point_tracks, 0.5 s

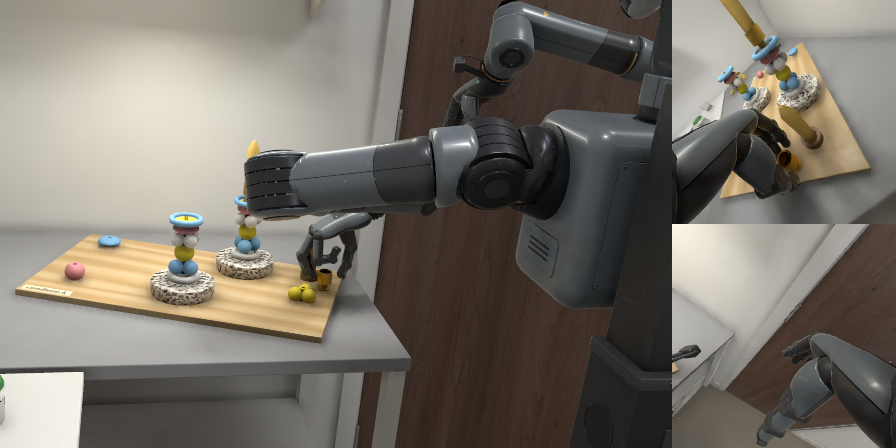R 239 -158 1507, -11 94 31, -22 -33 92, 96, tips 17 -13 122, 29 106 123, 6 107 125, -18 107 121. L -17 85 1459, -10 95 30, 98 4 20, 39, tips 17 -19 123, 26 -75 125, 6 -75 125, -13 -40 67. Base. Camera 1382, 11 -94 -31
0: (471.0, 76.3, 1.470)
1: (472.6, 147.0, 1.454)
2: (449.9, 133.0, 1.561)
3: (0.017, -0.013, 0.122)
4: (0.029, 0.106, 0.123)
5: (0.006, 0.107, 0.125)
6: (-0.018, 0.107, 0.121)
10: (332.1, 206.8, 1.423)
11: (341.4, 269.6, 1.465)
12: (309.9, 268.8, 1.453)
13: (0.017, -0.019, 0.123)
14: (0.026, -0.075, 0.125)
15: (0.006, -0.075, 0.125)
16: (-0.013, -0.040, 0.067)
base: (0.000, 0.000, 0.000)

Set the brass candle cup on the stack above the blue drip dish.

0: (471.1, 76.3, 1.470)
1: (472.6, 147.0, 1.454)
2: (450.0, 132.9, 1.561)
10: (332.1, 209.3, 1.424)
11: (338.2, 271.9, 1.465)
12: (313.0, 271.3, 1.456)
13: (0.017, -0.027, 0.123)
14: (0.025, -0.066, 0.125)
15: (0.006, -0.067, 0.125)
